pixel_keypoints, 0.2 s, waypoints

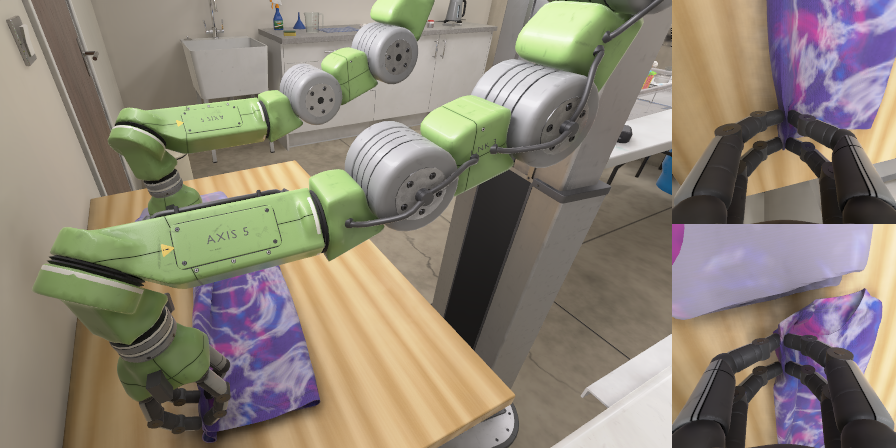R -282 54 752, 15 78 60, 94 -30 15, 0, tips 19 -9 144, 18 7 144, -18 8 144, -18 -8 144. L -177 240 482, 15 78 60, 94 -30 16, 0, tips 18 9 145, 18 -7 144, -18 -8 144, -18 8 144. Base. Camera 518, 1 -82 -57

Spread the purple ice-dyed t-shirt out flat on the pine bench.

R334473504356546504364541504t500520488i500469480m500468480r500532480 L320703507368773505356781507t501477487i500532479m500533478r500467479 B500500500
